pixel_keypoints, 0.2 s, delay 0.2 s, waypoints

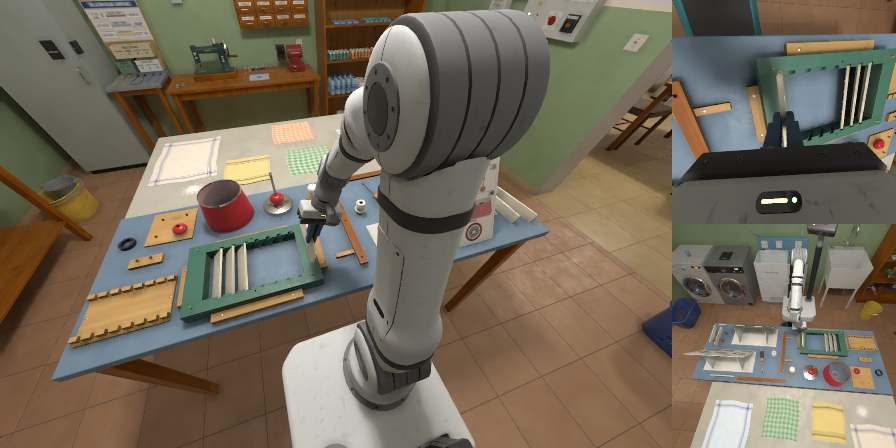R -73 41 660, -31 74 59, -90 -3 -44, 6. Base. Camera 656, 0 -66 -75

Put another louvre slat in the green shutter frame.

R469491544447534498443532498
